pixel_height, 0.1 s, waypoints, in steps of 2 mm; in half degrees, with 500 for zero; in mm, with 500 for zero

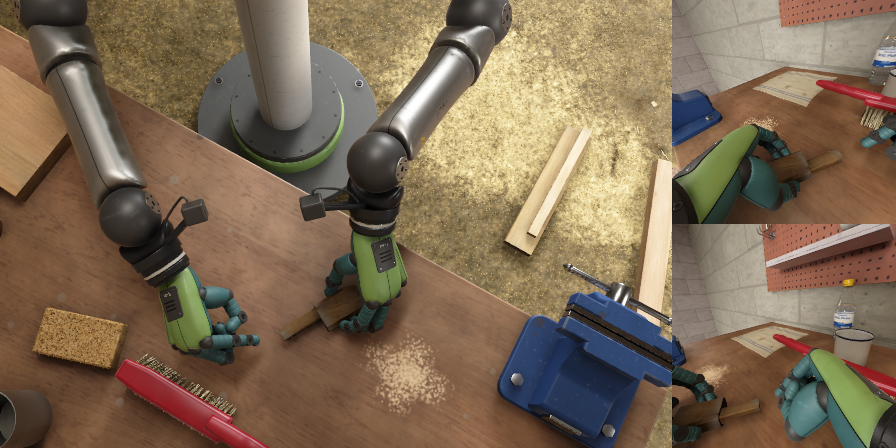R -100 842 65, 68 70 -21, -4 -26 -96, 0, tips 21 44 80, 18 48 125, 6 44 74, -10 40 66, -22 39 60. L 22 866 113, -41 86 -29, -50 5 86, 35, tips 16 -23 124, 23 -73 125, 6 -72 125, -10 -43 56, -22 -42 51. Camera 1766, 2 97 26, 100 -2 0

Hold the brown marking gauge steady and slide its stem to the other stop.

R253337460t501502501i499501500m500500500r500500500l500500501 L341302447501507500485t503464486i498520495m499519493r500500500l500500500
